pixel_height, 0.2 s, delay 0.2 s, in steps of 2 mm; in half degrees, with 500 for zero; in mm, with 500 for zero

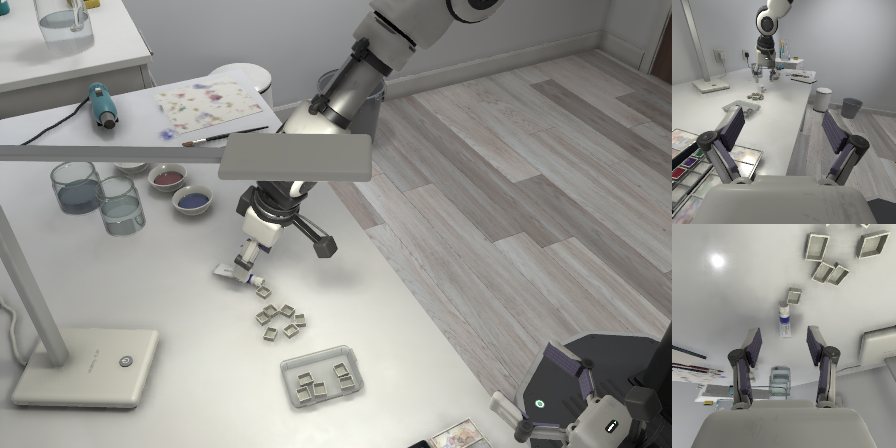R -134 664 696, -33 93 17, -44 1 -90, 59. L 212 607 442, -66 -9 74, 75 0 67, 96. Camera 1462, -1 65 76, 100 1 0

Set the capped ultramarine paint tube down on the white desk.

R257229431500500500536 L520370427500500500500
